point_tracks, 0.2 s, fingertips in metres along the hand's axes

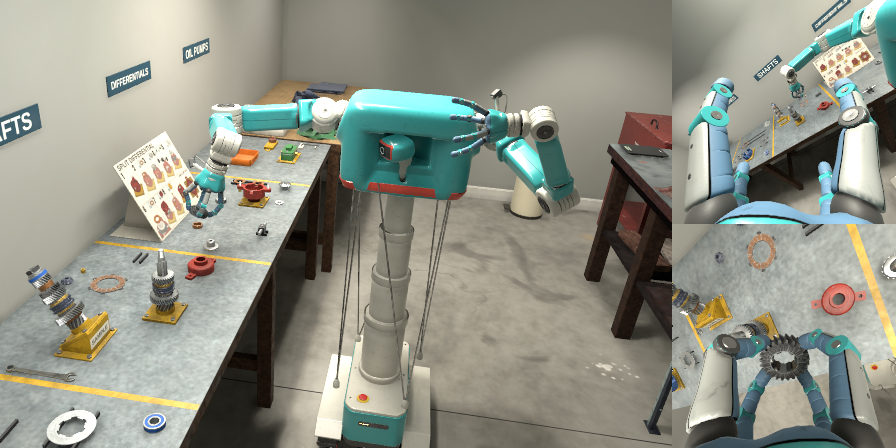R -388 -39 1635, -41 86 29, 89 32 33, 44, tips 0 -29 122, 29 0 122, 0 29 122, -29 0 122. L 305 -245 1463, -99 2 14, 11 -53 84, 126, tips 0 73 123, 73 0 123, 0 -73 123, -73 0 123. Base. Camera 957, 6 -90 -43
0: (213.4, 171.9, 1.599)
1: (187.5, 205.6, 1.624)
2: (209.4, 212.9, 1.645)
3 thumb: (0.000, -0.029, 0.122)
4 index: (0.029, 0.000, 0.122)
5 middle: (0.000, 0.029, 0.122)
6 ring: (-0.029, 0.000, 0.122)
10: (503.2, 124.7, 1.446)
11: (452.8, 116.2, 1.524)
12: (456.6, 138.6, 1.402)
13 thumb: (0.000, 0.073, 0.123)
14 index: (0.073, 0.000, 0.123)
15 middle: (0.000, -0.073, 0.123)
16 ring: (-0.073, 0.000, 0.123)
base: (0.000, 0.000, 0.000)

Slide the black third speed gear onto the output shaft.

0: (213.5, 171.6, 1.599)
1: (190.1, 206.2, 1.626)
2: (207.0, 211.9, 1.643)
3 thumb: (0.000, 0.005, 0.102)
4 index: (-0.014, 0.000, 0.091)
5 middle: (0.000, -0.014, 0.090)
6 ring: (0.015, 0.000, 0.090)
10: (503.2, 124.7, 1.446)
11: (452.8, 116.2, 1.525)
12: (456.6, 138.5, 1.402)
base: (0.058, 0.000, 0.000)
